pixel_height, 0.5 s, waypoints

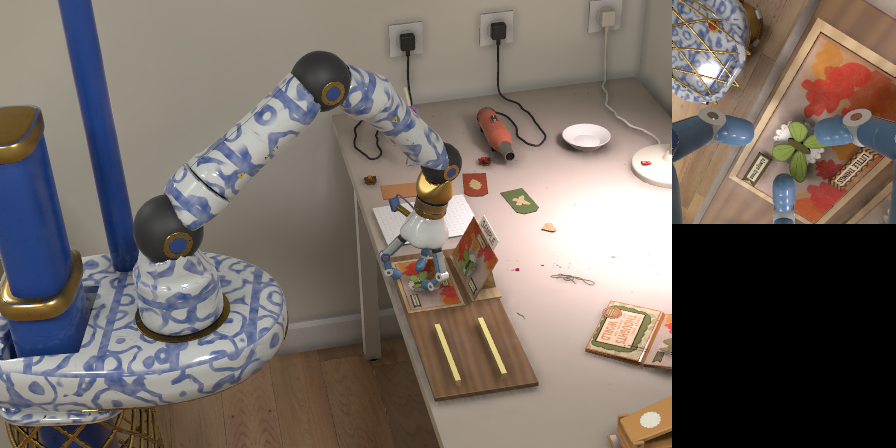R 72 1259 1718, -22 98 -3, 97 22 14, 49, tips 0 -32 134, 29 16 133, -28 16 133. Base. Camera 1292, -3 55 84, 100 6 0

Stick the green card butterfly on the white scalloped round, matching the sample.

R433275031504498475501t500500499i500501500m500500500
